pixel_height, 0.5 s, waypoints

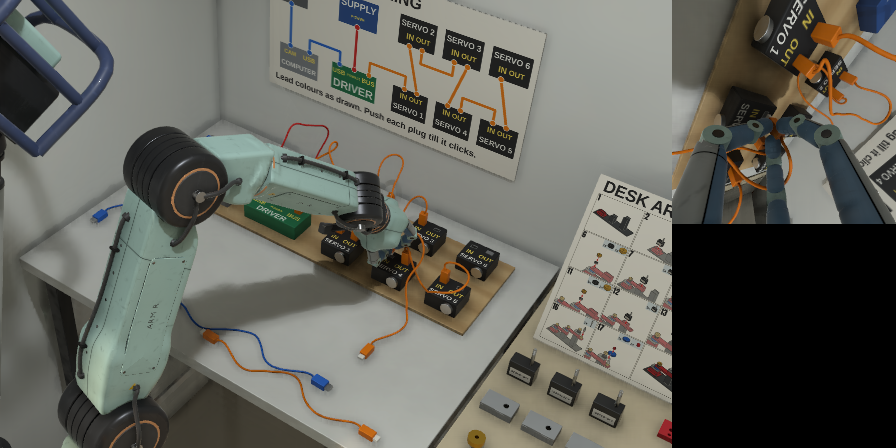R 157 1069 1256, 31 76 57, 40 -64 66, 18, tips 0 -23 146, 11 -7 143, -12 -8 142. Base. Camera 1152, 3 64 77, 100 -5 0

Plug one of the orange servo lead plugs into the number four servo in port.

R391241072500500500513t500501500i467496476m534497477 B499500500
